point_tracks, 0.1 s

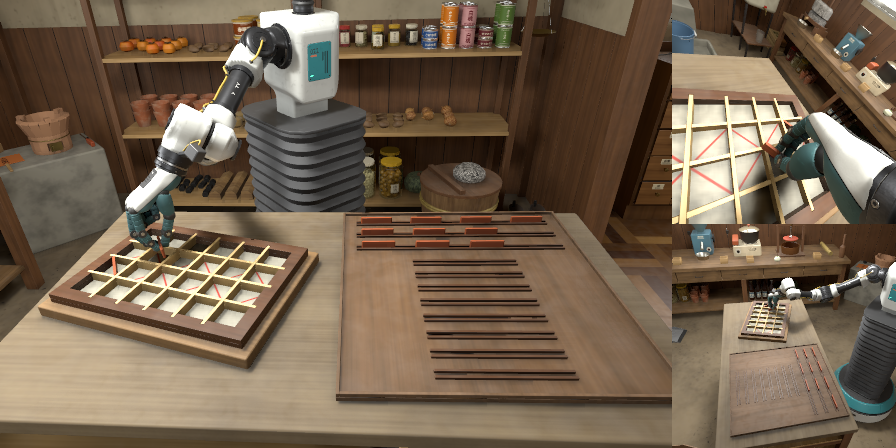R -334 34 882, 11 91 40, -86 29 -42, 0, tips 16 41 124, 22 57 125, 5 55 124, -9 38 59, -21 38 55. Base. Camera 531, -3 -87 -50
0: (141.7, 181.2, 0.834)
1: (164.8, 239.2, 0.886)
2: (154.0, 242.5, 0.878)
3: (0.016, 0.041, 0.124)
4: (0.022, 0.057, 0.125)
5: (0.005, 0.055, 0.124)
6: (-0.009, 0.038, 0.059)
7: (-0.021, 0.038, 0.055)
base: (0.000, 0.000, 0.000)

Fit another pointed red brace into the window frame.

0: (142.0, 180.8, 0.834)
1: (164.9, 238.9, 0.886)
2: (154.2, 242.1, 0.878)
3: (0.016, 0.054, 0.119)
4: (0.021, 0.052, 0.123)
5: (0.004, 0.050, 0.121)
6: (-0.010, 0.038, 0.059)
7: (-0.020, 0.038, 0.055)
base: (0.000, 0.001, -0.016)
